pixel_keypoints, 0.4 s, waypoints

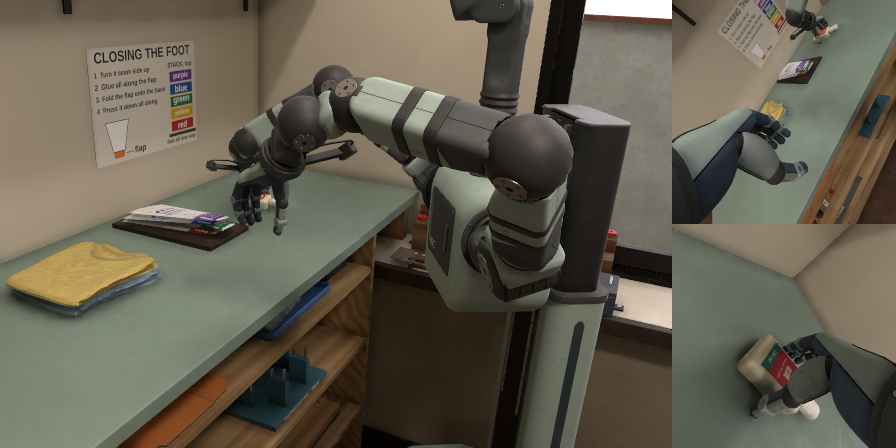R -210 -59 1605, -2 90 43, 18 -42 89, 80, tips 13 -7 104, 17 86 105, 3 86 105, -11 86 102. L -105 -3 945, -4 91 42, 69 33 -64, 40, tips 13 -13 104, 18 -66 105, 3 -65 105, -11 -66 102. Base. Camera 1331, 4 -94 -35

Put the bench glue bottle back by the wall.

R416398500413474506422455495t500512500i500488500m500490500r500490500 L429382500442505500418486500t500500500i500500500m500500500r500500500 B500500500
